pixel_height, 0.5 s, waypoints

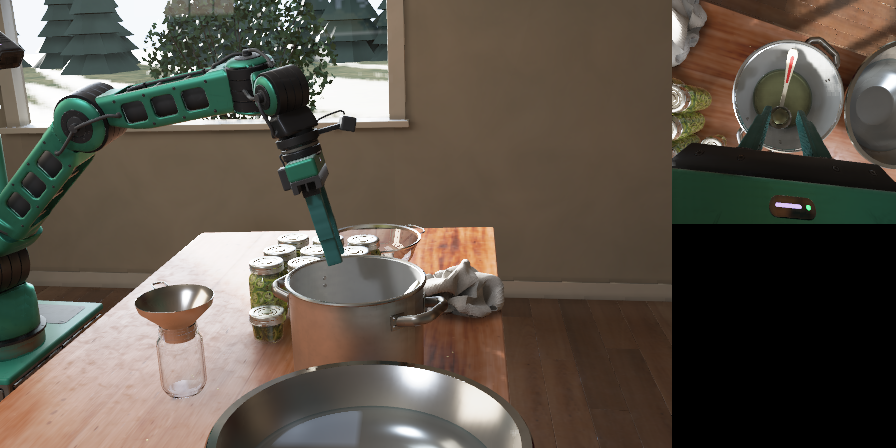R -19 378 1146, 26 96 -7, -7 -6 -100, 46. Camera 622, -1 28 96, 100 4 0

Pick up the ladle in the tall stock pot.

R359258236507497495500
